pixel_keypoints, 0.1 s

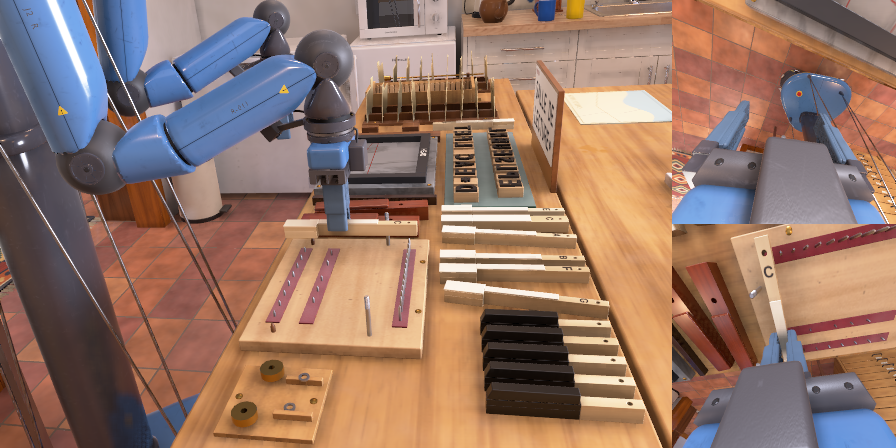R 4 -7 816, 9 90 43, -18 44 -88, 12. L -111 -214 1245, 9 90 43, 0 43 -90, 94. Base. Camera 1294, -9 -90 -43

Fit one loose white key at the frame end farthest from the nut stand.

R494374501504487499500500504 L442271500 B500500500
